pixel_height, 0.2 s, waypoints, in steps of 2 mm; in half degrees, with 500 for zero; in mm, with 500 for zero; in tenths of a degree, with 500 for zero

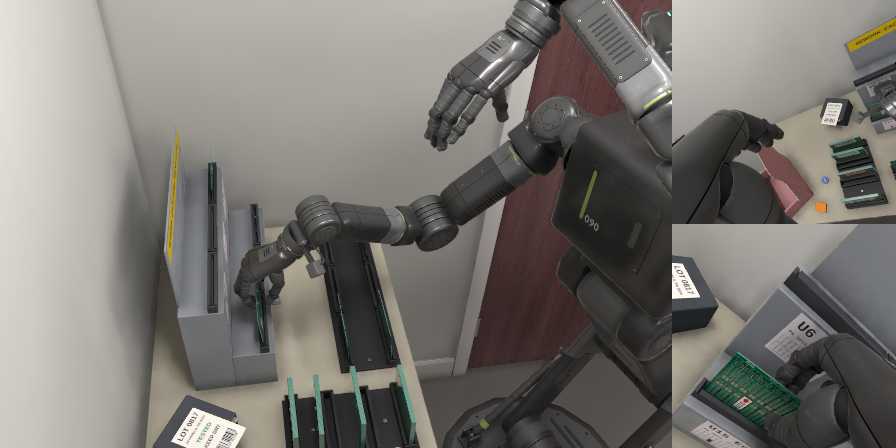R -150 980 863, -9 100 0, -98 -9 -19, 17, tips 15 31 124, 24 63 125, 6 63 125, -10 42 63, -22 40 57. L 187 508 776, 0 100 0, 91 0 42, 96, tips 15 12 123, 21 -106 124, 4 -106 125, -13 -107 122, -28 -104 102. Base. Camera 1960, 0 67 74, 100 0 0

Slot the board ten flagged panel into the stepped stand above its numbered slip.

R260290504500500500504t500498500i500502500m500502500r500499501l500500501 L467123726 B500500500
